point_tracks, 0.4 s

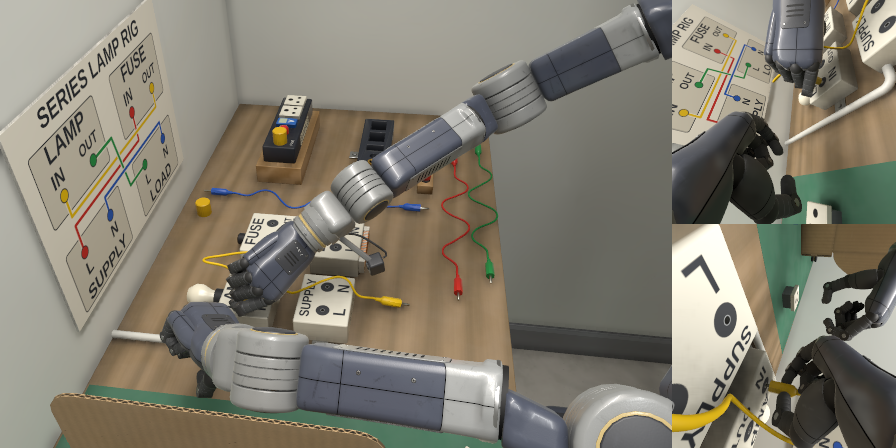R -145 101 889, -75 32 58, -32 60 -74, 1, tips 16 35 106, 18 57 109, 6 45 63, -10 43 56, -22 41 51. L -174 174 754, -47 63 63, 27 77 -58, 15, tips 17 -26 107, 17 -68 108, 6 -44 75, -10 -40 66, -21 -39 60. Base. Camera 698, -1 -77 -63
0: (293.5, 269.5, 0.819)
1: (238.6, 287.4, 0.896)
2: (232.3, 297.2, 0.881)
3: (0.016, 0.035, 0.106)
4: (0.018, 0.057, 0.109)
5: (0.006, 0.045, 0.063)
6: (-0.010, 0.043, 0.056)
7: (-0.022, 0.041, 0.051)
10: (229.4, 311.9, 0.679)
11: (196.6, 376.6, 0.744)
12: (192.8, 351.0, 0.764)
13: (0.017, -0.026, 0.107)
14: (0.017, -0.068, 0.108)
15: (0.006, -0.044, 0.075)
16: (-0.010, -0.040, 0.066)
17: (-0.021, -0.039, 0.060)
base: (0.000, 0.000, 0.000)

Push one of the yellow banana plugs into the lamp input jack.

0: (294.0, 278.6, 0.829)
1: (240.3, 295.9, 0.908)
2: (234.3, 305.4, 0.893)
3: (0.022, 0.062, 0.086)
4: (0.025, 0.031, 0.087)
6: (-0.010, 0.044, 0.055)
7: (-0.021, 0.041, 0.051)
10: (228.8, 312.0, 0.679)
11: (196.2, 376.7, 0.744)
12: (192.4, 351.0, 0.765)
14: (0.018, -0.068, 0.108)
16: (-0.010, -0.040, 0.065)
